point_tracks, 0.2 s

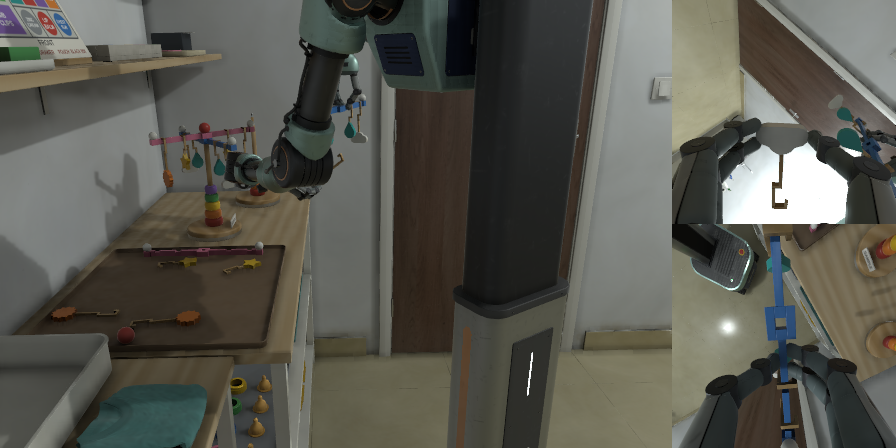R 27 -358 1571, 2 95 31, -87 -13 47, 2, tips 0 -10 145, 12 8 147, -12 9 146. L -70 -124 1429, 69 5 72, -29 -89 34, 49, tips 0 34 145, 12 -32 146, -12 -33 146. Base. Camera 1390, -2 -94 -33
0: (343.4, 61.9, 1.534)
1: (347.1, 103.8, 1.566)
2: (340.7, 103.6, 1.576)
3: (0.000, -0.010, 0.145)
4: (0.012, 0.008, 0.147)
5: (-0.012, 0.009, 0.146)
10: (275.5, 172.6, 1.343)
11: (306.1, 166.9, 1.441)
12: (313.1, 188.7, 1.417)
13: (0.000, 0.034, 0.145)
14: (0.012, -0.032, 0.146)
15: (-0.012, -0.033, 0.146)
base: (0.000, 0.000, 0.000)

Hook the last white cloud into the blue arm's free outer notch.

0: (343.3, 61.8, 1.534)
1: (346.8, 103.7, 1.566)
2: (340.9, 103.5, 1.575)
3: (0.000, 0.013, 0.133)
4: (0.012, -0.014, 0.135)
5: (-0.012, -0.011, 0.135)
10: (285.0, 173.1, 1.351)
11: (310.4, 165.6, 1.453)
12: (322.1, 177.9, 1.430)
13: (0.000, 0.026, 0.144)
14: (0.012, -0.027, 0.145)
15: (-0.012, -0.026, 0.146)
